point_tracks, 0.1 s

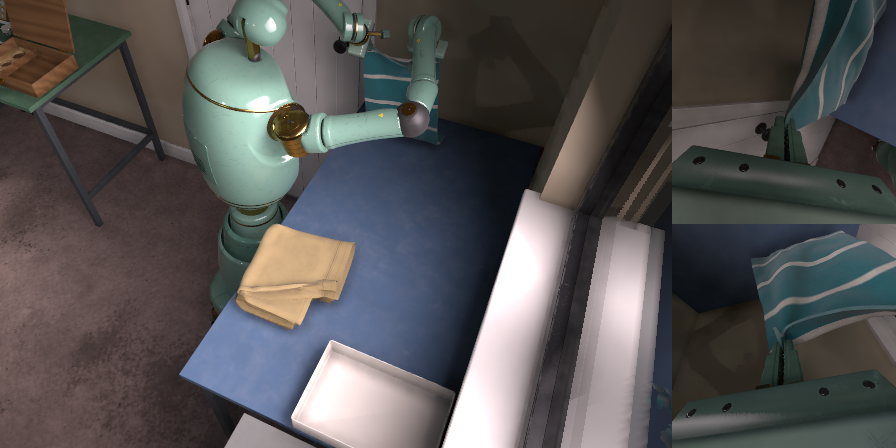R 295 -515 1664, 24 10 97, -91 -32 26, 4. L 107 -577 1721, 30 -5 95, -29 95 14, 3. Base. Camera 1338, 0 -63 -77
0: (426.2, 42.8, 1.549)
1: (432.6, 60.1, 1.661)
2: (425.3, 58.3, 1.668)
10: (358.3, 34.9, 1.606)
11: (366.8, 48.9, 1.722)
12: (368.9, 41.9, 1.719)
base: (0.000, 0.000, 0.000)

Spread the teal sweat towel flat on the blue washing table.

0: (423.6, 50.4, 1.552)
1: (429.3, 67.7, 1.665)
2: (423.2, 66.2, 1.671)
10: (355.7, 42.9, 1.609)
11: (364.4, 56.0, 1.725)
12: (366.2, 49.9, 1.722)
